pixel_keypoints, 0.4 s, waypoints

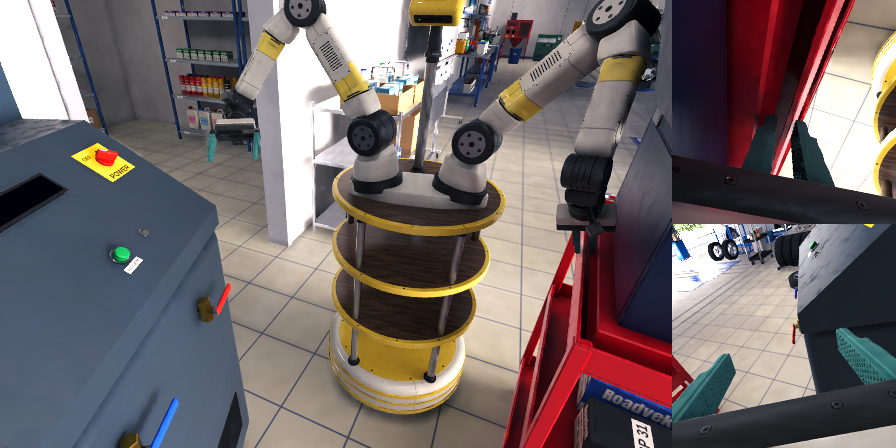R -287 -192 1006, 11 76 -64, -99 6 -9, 110. L 622 59 904, 44 63 65, -82 -3 58, 18. Camera 1405, 1 -87 -50

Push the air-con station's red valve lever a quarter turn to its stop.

R400358500 L745489502741534496750534508
